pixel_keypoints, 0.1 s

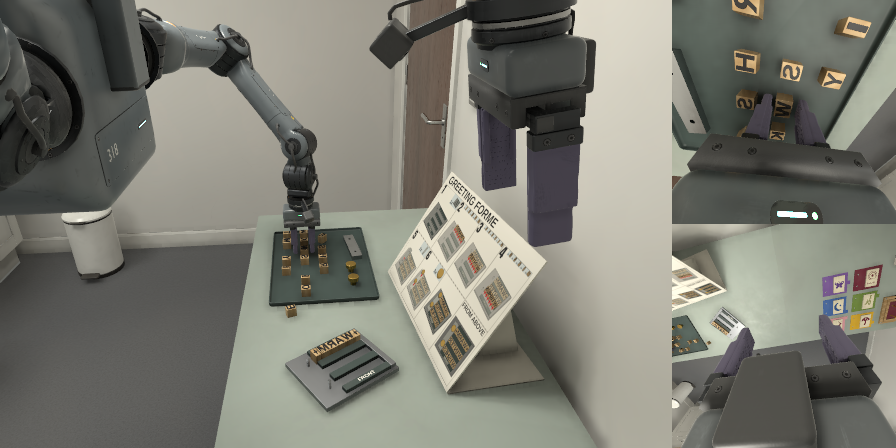R 147 -21 399, 17 88 44, 5 44 -90, 94. L -87 63 1364, 3 89 45, -100 6 -6, 34. Base. Camera 697, -2 -89 -45

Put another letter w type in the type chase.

R681224500 L464473500460534501474532500 B500500500
